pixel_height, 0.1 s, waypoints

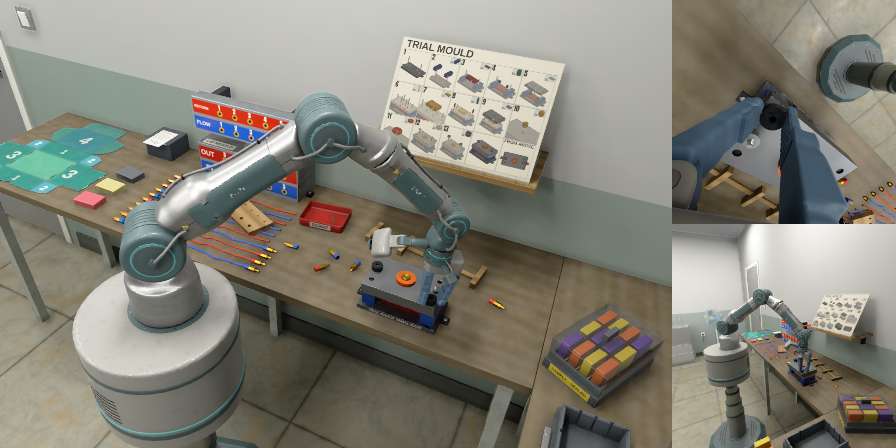R 243 952 967, -9 100 0, -100 -9 1, 27. Camera 1059, 1 60 80, 100 -2 0

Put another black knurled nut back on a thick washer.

R425295118500494499490
